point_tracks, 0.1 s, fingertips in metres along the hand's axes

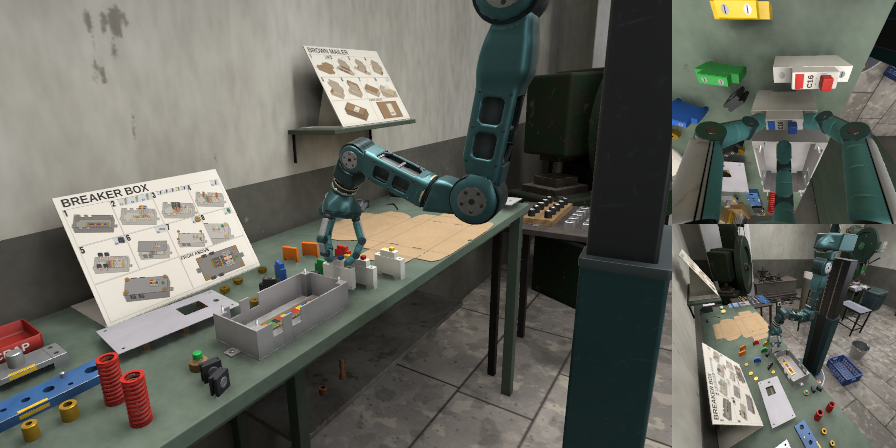R -3 77 1025, -10 99 6, 39 10 -92, 38, tips 0 -31 152, 28 16 152, -15 9 148. Base. Camera 433, -6 -96 -27
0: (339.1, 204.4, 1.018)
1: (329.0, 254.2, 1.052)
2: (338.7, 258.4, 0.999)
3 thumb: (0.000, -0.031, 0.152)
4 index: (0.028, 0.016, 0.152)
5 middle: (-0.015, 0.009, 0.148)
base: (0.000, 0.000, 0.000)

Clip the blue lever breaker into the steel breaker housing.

0: (338.6, 197.6, 1.013)
1: (329.7, 248.3, 1.041)
2: (337.0, 251.2, 1.001)
3 thumb: (0.000, -0.021, 0.149)
4 index: (0.016, 0.009, 0.148)
base: (0.000, 0.000, 0.001)
